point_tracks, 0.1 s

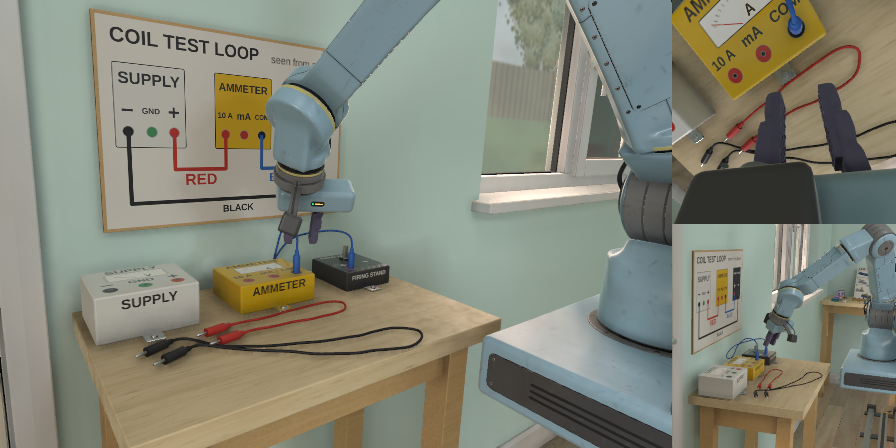R -63 15 668, -15 80 58, 97 1 23, 25. Camera 264, 4 -98 -19
0: (300.2, 161.3, 0.598)
1: (276.3, 233.3, 0.662)
2: (306.7, 233.5, 0.673)

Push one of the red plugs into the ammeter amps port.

0: (287.5, 155.0, 0.606)
1: (271.3, 234.8, 0.657)
2: (302.4, 236.5, 0.657)
